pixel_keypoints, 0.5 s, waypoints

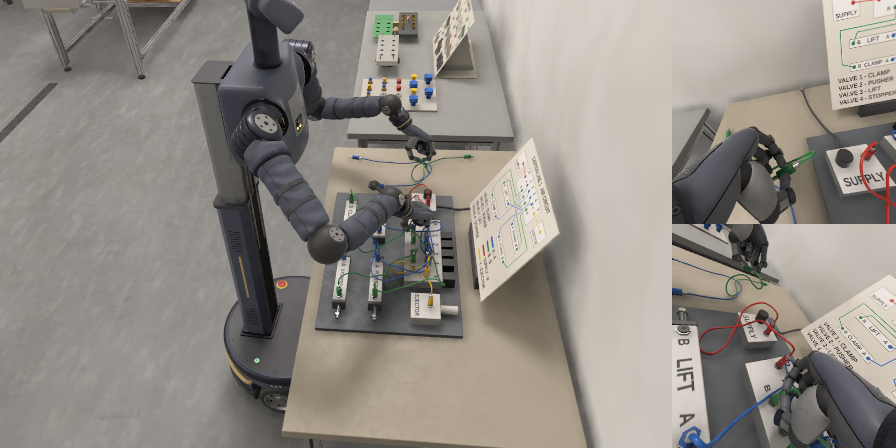R 242 13 1757, 7 70 71, 81 -45 37, 0, tips 17 37 104, 19 56 106, 6 45 63, -10 43 56, -22 42 50. L 292 -210 1952, 1 96 28, -99 4 -10, 2, tips 17 -34 107, 19 -57 108, 7 -45 63, -10 -43 56, -22 -42 50. Base. Camera 1250, -4 -75 -66

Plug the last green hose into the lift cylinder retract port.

R578462499573508497580502499t502508497i501492497m500500500r500500501l501500500 L592340502589390472592390470t501492496i501508496m500501501r499500500l501501501 B500500500
